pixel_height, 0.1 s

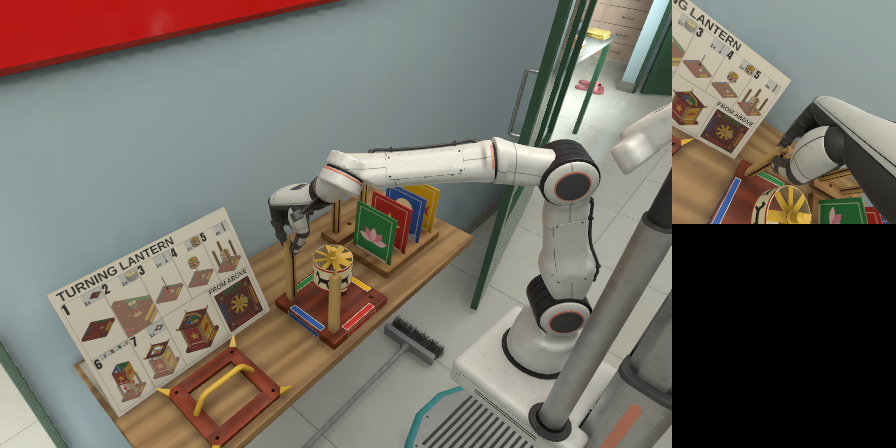R -94 729 870, -5 100 3, -72 -6 69, 5, tips 22 47 176, 23 82 178, 9 64 89, -15 61 79, -31 59 72. Base. Camera 948, 2 61 79, 100 -3 0

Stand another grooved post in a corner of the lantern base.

R289244211500500500495t502515496i501485495m500500500r500500499l501500501 B500500500
